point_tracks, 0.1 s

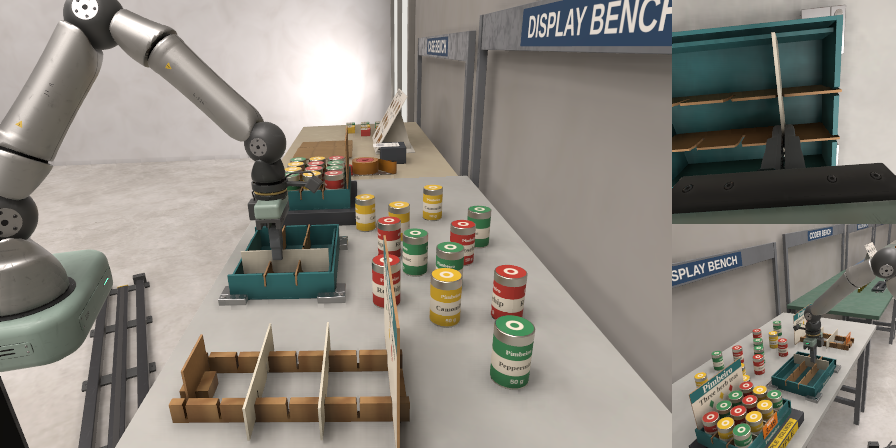R -118 58 910, 6 93 36, -4 37 -93, 2. Base. Camera 449, -5 -93 -36
0: (270.4, 195.4, 0.866)
1: (277.7, 249.6, 0.920)
2: (275.9, 254.1, 0.900)
base: (0.000, 0.000, 0.000)

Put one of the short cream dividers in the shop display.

0: (270.9, 199.0, 0.868)
1: (277.8, 253.0, 0.921)
2: (276.2, 257.3, 0.902)
